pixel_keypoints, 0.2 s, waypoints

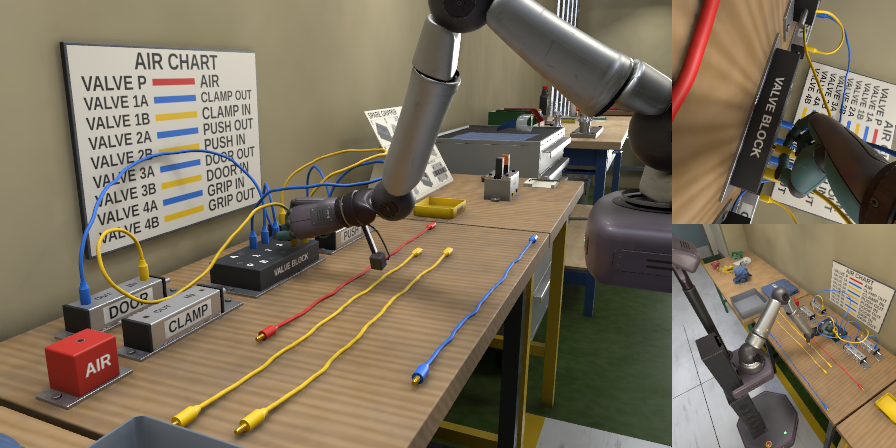R -83 25 1168, -39 22 89, -91 6 -42, 1, tips 17 37 106, 18 60 108, 6 45 63, -10 43 56, -22 42 51. Base. Camera 366, -2 -97 -24

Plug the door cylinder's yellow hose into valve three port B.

R481510504463529503456530505t505525482i506475480m500500500r499500499l500500500 B500500500
